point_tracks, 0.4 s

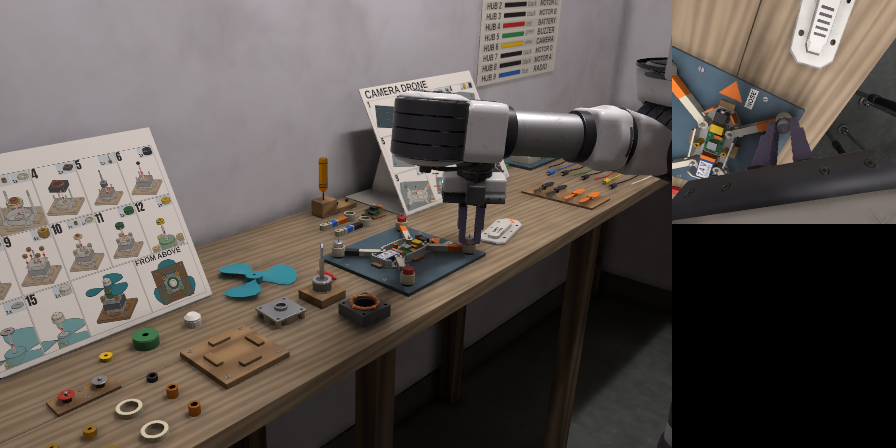R 252 23 1214, 0 93 36, 100 3 -9, 17. Base. Camera 504, 0 -93 -36
0: (473.4, 174.2, 1.170)
1: (458.6, 235.0, 1.216)
2: (478.6, 235.6, 1.212)
base: (0.000, 0.000, 0.000)

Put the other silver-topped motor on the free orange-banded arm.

0: (473.3, 174.8, 1.171)
1: (454.6, 235.4, 1.217)
2: (482.6, 236.3, 1.212)
